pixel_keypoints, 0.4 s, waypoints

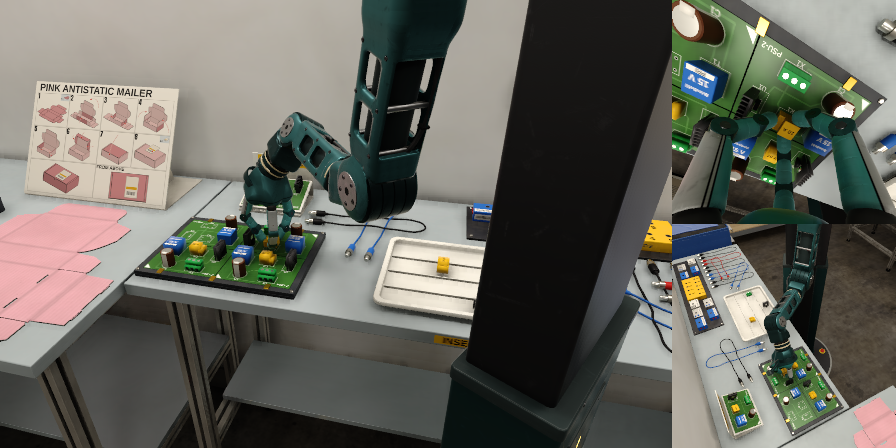R -137 28 971, -3 86 50, 97 15 -20, 21, tips 0 -18 151, 17 10 151, -16 9 152. Base. Camera 534, -1 -87 -49

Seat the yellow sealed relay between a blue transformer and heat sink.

R431443502428519500440522503t500509496i486492493m515492492 B500500500
